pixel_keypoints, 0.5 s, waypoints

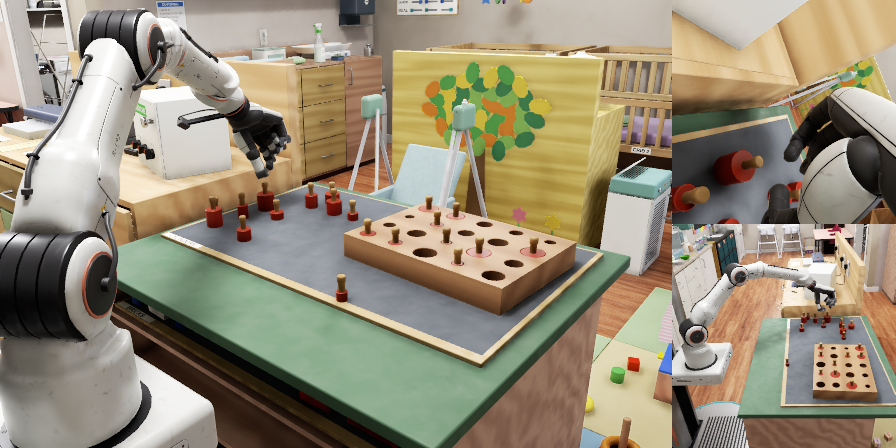R -162 -124 1443, 38 86 35, 11 -41 90, 17, tips 24 39 154, 24 94 156, 9 61 105, -14 57 94, -30 55 84. Base. Camera 494, -3 -94 -35

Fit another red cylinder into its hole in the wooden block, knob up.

R410364512429434511432424516t500500500i500500500m500500500r500500500l500500500 B500500500
